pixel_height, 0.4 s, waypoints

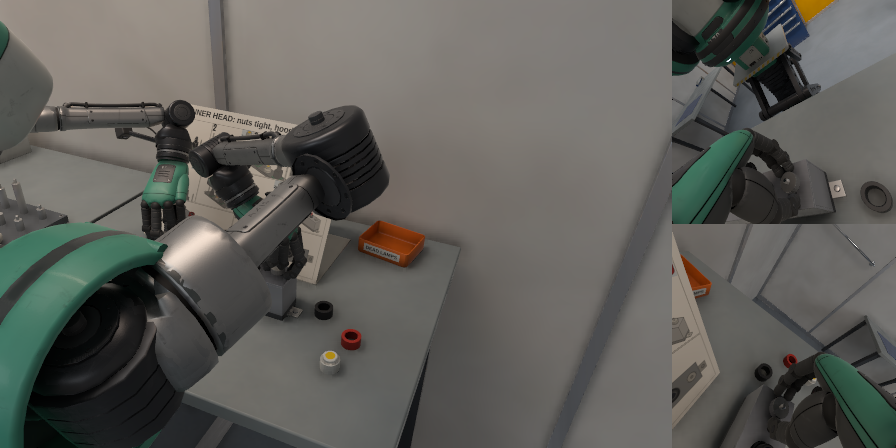R -74 505 720, 1 100 0, 92 -1 -39, 26, tips 15 26 125, 24 67 126, 7 68 125, -10 40 66, -22 39 59. L -300 504 810, 2 100 -1, 7 1 100, 26, tips 15 -26 124, 24 -66 126, 6 -68 125, -10 -40 66, -21 -39 60. Base. Camera 598, 3 50 87, 100 -5 0

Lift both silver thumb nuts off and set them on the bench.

R277265095499547500492t500501499i500495499m500491500r500500500l500500500 L162233095502547501492t501498500i500504500m500508500l499500500 B500500500
